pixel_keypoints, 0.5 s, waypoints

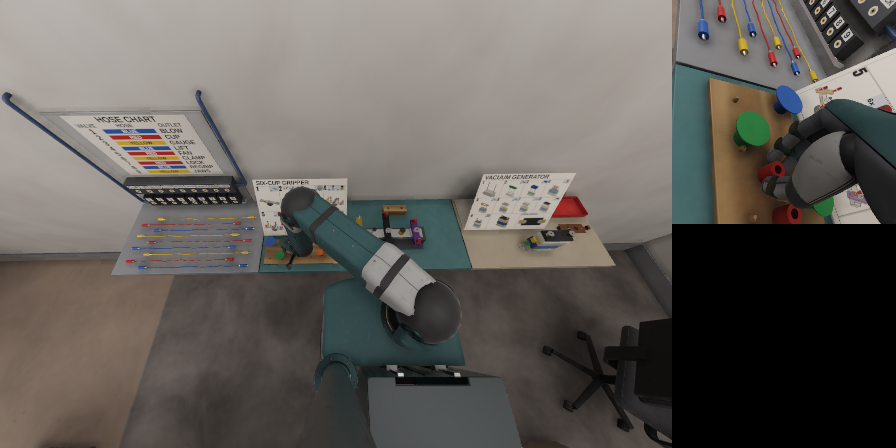R -220 130 1075, 0 47 88, -74 -59 31, 13, tips 15 32 124, 24 60 125, 6 60 125. Head 0 62. Camera 1037, 0 -47 -88

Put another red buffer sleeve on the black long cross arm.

R457517442464535450461532447t500502499i500499500m500499500
